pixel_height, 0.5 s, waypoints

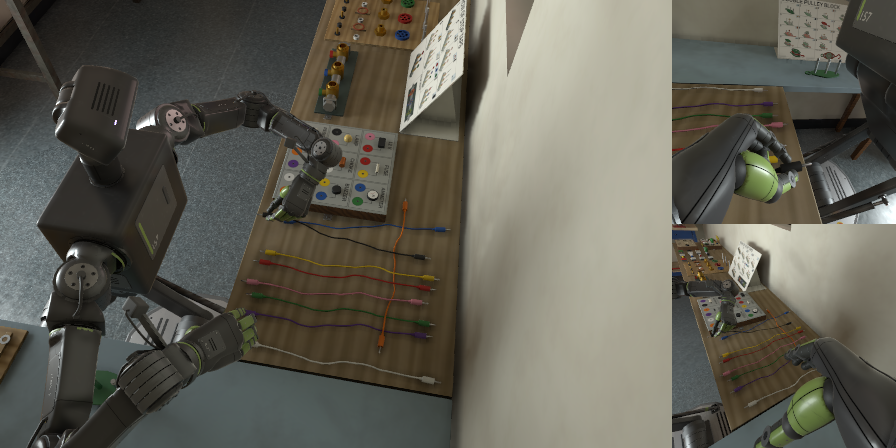R -194 869 396, -25 87 43, 86 -1 51, 96, tips 15 -12 123, 21 106 124, 4 106 125, -13 107 122, -28 104 102. L -147 1149 861, -69 73 1, 2 1 100, 1, tips 16 -36 124, 16 -59 125, 7 -44 64, -10 -43 57, -22 -42 52. Base. Camera 1247, 2 81 59, 100 -2 0

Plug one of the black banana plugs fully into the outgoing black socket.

R212329378t500500500 L261183218501464493499t501487496i501512496m500499499r500500499l500500500 B500500500
